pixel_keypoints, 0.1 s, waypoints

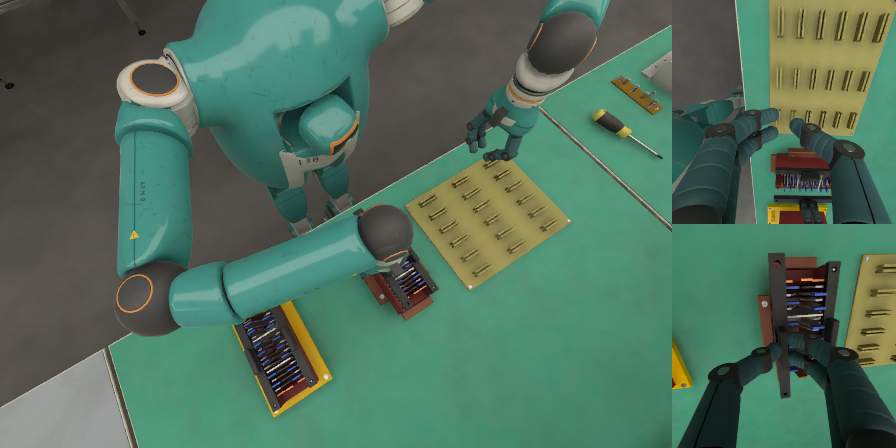R 93 79 604, 13 29 95, 84 -55 5, 3, tips 0 -10 144, 12 10 146, -12 10 146. L 304 -152 614, 3 37 93, 51 79 -33, 11, tips 0 15 145, 12 -14 146, -12 -14 147. Base. Camera 713, -3 -36 -93

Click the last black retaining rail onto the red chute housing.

R546541504541562504547555503t500539470i500469481m500468481 L676326500650395502642382498t500499500i500500500m500500500 B499500500
